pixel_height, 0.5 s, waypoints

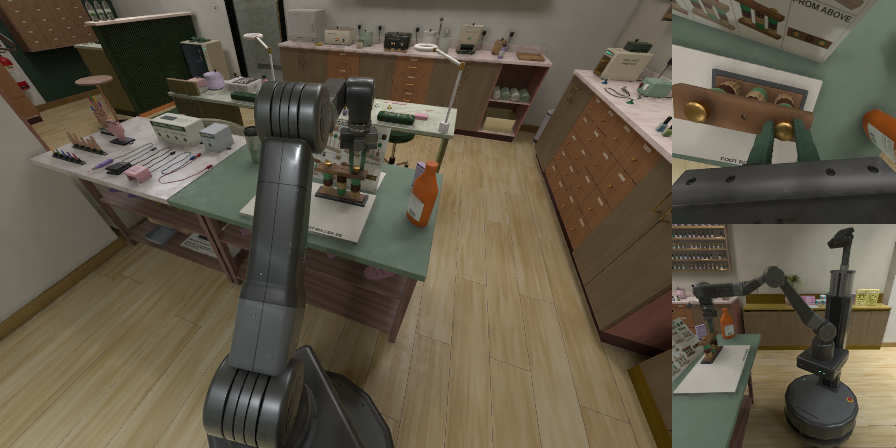R 68 443 747, 0 100 0, 100 0 -3, 24. Base. Head -32 43. Camera 594, 0 68 73, 100 0 0

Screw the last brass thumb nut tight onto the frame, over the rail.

R356166151500498500515 B500500500 E501500
